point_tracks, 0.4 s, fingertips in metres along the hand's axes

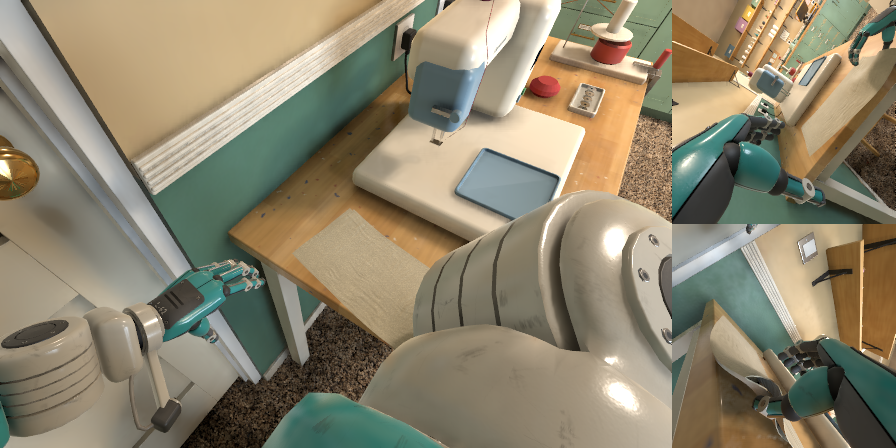R 150 147 471, -40 -10 91, -35 -91 -25, 41, tips 10 5 82, 14 56 83, 3 56 83, -8 56 80, -18 56 73. L -110 92 377, 26 32 91, -60 79 -10, 63, tips 10 8 81, 14 -69 82, 3 -69 83, -8 -70 80, -19 -69 68. Head -55 52. Camera 1253, 0 -61 -79
0: (523.8, 374.8, 0.361)
1: (450.6, 349.4, 0.478)
2: (438.7, 312.2, 0.463)
3 thumb: (0.010, 0.005, 0.082)
4 index: (0.014, 0.056, 0.083)
5 middle: (0.003, 0.056, 0.083)
6 ring: (-0.008, 0.056, 0.080)
7 little: (-0.018, 0.056, 0.073)
10: (151.8, 292.0, 0.268)
11: (209.5, 338.6, 0.372)
12: (257.7, 276.1, 0.381)
13 thumb: (0.010, 0.008, 0.081)
14 index: (0.014, -0.069, 0.082)
15 middle: (0.003, -0.069, 0.083)
16 ring: (-0.008, -0.070, 0.080)
17 little: (-0.019, -0.069, 0.068)
head: (-0.960, 0.908)

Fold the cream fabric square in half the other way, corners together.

0: (533.2, 365.7, 0.366)
1: (450.8, 346.6, 0.476)
2: (437.1, 317.9, 0.461)
3 thumb: (0.010, 0.009, 0.082)
4 index: (0.014, 0.052, 0.083)
5 middle: (0.003, 0.052, 0.083)
6 ring: (-0.008, 0.052, 0.080)
7 little: (-0.018, 0.054, 0.072)
10: (152.4, 291.5, 0.268)
11: (209.9, 338.3, 0.373)
12: (258.1, 275.8, 0.381)
head: (-0.962, 0.905)
